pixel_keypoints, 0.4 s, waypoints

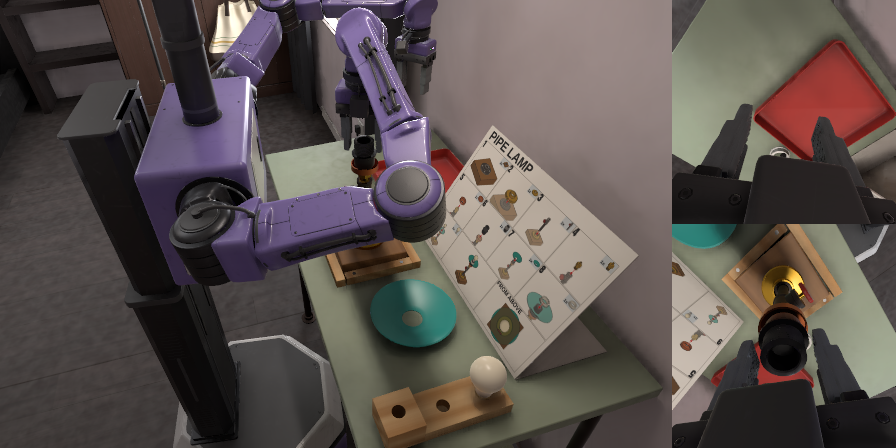R 55 -161 949, 5 76 64, -97 -10 20, 53. L 204 -366 1266, 5 76 65, 77 38 -51, 59. Base. Camera 1545, -5 -76 -65

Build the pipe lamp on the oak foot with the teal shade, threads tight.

R525292500544374514509382487 L578224500 B500500500
